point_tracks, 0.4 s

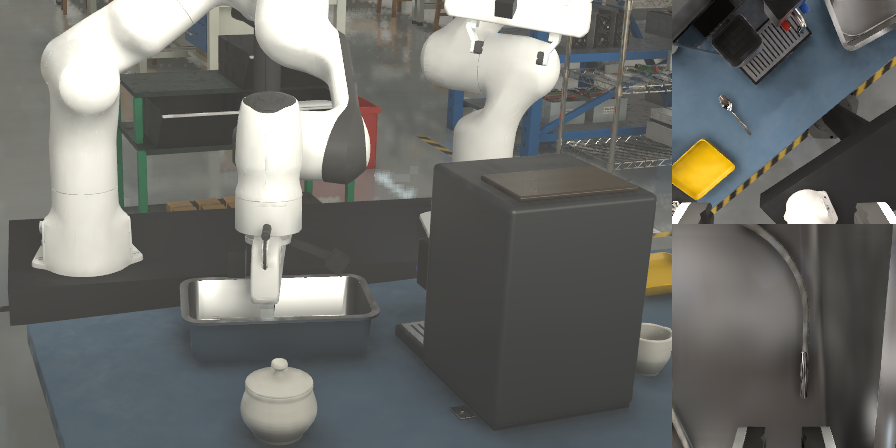R -92 112 1514, -2 97 24, 1 24 -97, 20. L 244 -243 1568, -14 95 26, -93 -22 28, 80. Camera 652, 3 -95 -32
0: (267.6, 219.9, 1.485)
1: (267.4, 301.5, 1.533)
2: (266.1, 310.8, 1.495)
10: (524.8, -37.5, 1.537)
11: (474.3, 43.4, 1.583)
12: (544.2, 55.8, 1.554)

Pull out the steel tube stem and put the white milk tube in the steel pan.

0: (272.1, 167.9, 1.510)
1: (268.9, 256.9, 1.548)
2: (272.3, 257.0, 1.465)
10: (524.6, -37.5, 1.537)
11: (474.1, 43.4, 1.582)
12: (544.0, 55.7, 1.554)
